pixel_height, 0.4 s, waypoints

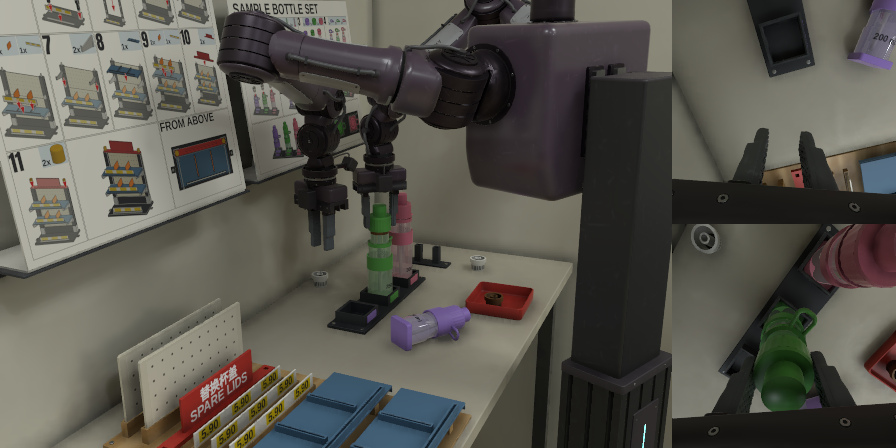R 86 438 1508, 0 100 0, 97 0 24, 49. L -39 426 1331, 0 100 0, 67 0 -75, 28. Base. Camera 632, -1 28 96, 100 3 0

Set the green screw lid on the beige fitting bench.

R381207227500500500490 L321241206 B500500500
